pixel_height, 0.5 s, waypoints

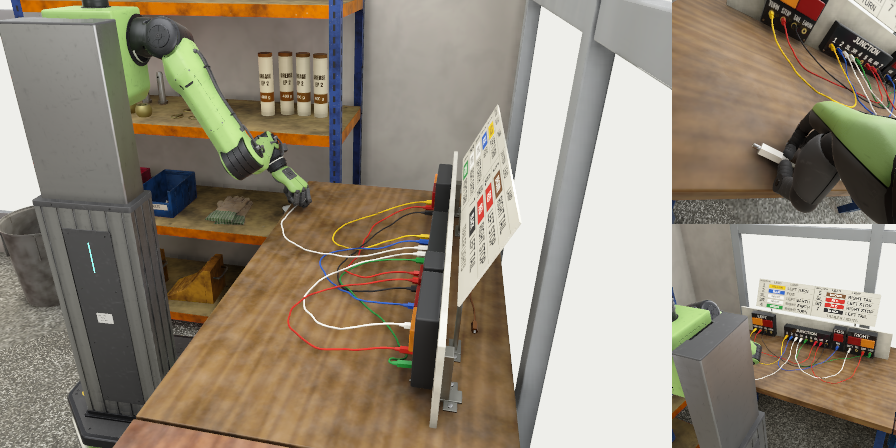R -117 703 1565, 5 100 7, 79 0 -61, 0, tips 18 39 105, 19 55 106, 7 45 63, -10 42 56. Base. Camera 697, 0 44 90, 100 0 0

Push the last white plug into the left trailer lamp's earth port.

R301189049502496491501t500505498i501494499m500500501r500500500
